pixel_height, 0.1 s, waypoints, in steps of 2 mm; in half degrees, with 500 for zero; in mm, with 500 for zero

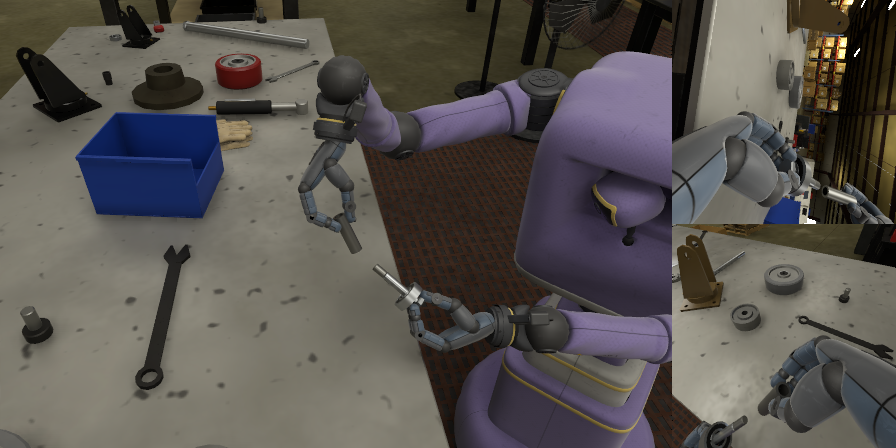R 5 468 616, 46 78 -42, -89 40 -24, 8, tips 15 27 105, 26 51 106, 7 51 106. L 127 577 547, -75 -53 39, 66 -55 51, 10, tips 17 -28 105, 26 -54 106, 7 -54 106. Camera 1612, 0 61 79, 100 0 0

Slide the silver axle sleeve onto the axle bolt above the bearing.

R349226568499500499492t507528488i500481489m500490495 L421302518500500501490t503473487i500520490m500511496
